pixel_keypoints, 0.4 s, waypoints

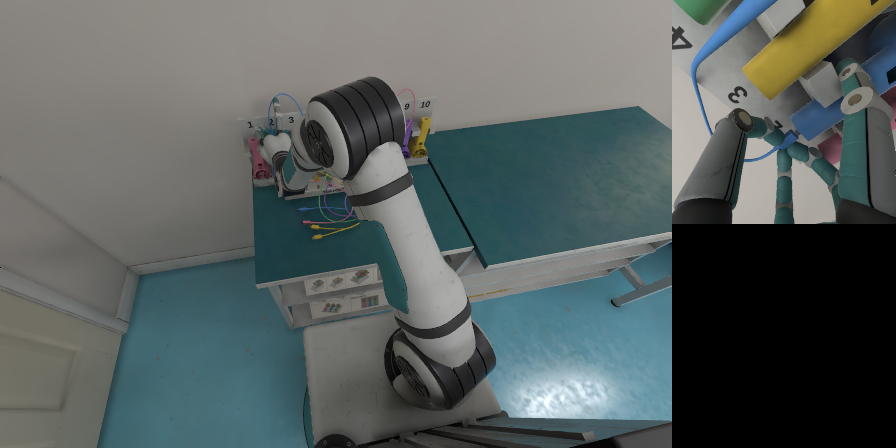R -204 -291 875, -35 -73 59, -94 26 -23, 9, tips 0 -13 132, 91 -30 144, 6 11 132, -7 11 132, -89 -29 145. Base. Head -10 56. Camera 756, 0 -56 -83

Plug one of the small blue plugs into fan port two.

R446392505438360503432361504t500512491i498501501m495491492r505490492 B500500500
